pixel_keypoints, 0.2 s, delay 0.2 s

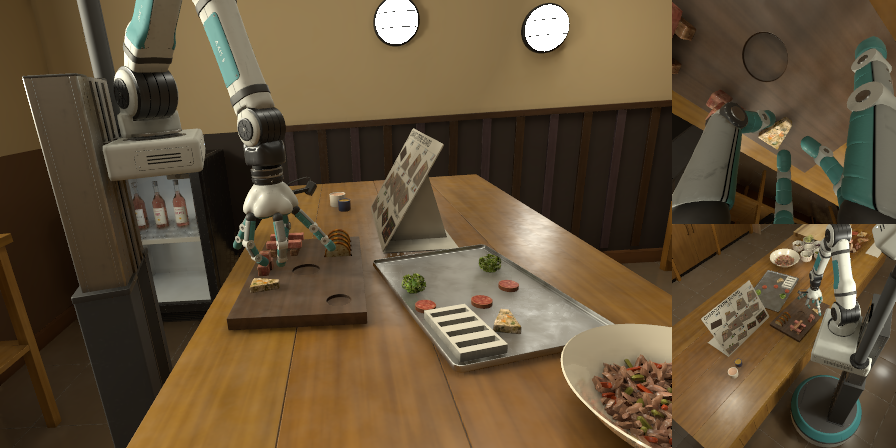R -119 62 848, 7 95 30, -25 31 -92, 43, tips 0 -29 146, 104 -34 137, 17 24 147, -17 24 147, -104 -33 137. Base. Camera 402, -7 -95 -30

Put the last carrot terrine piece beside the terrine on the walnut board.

R482442519483520521491536515t500499500i508498493m501501500r499502500l491497493 B500500500
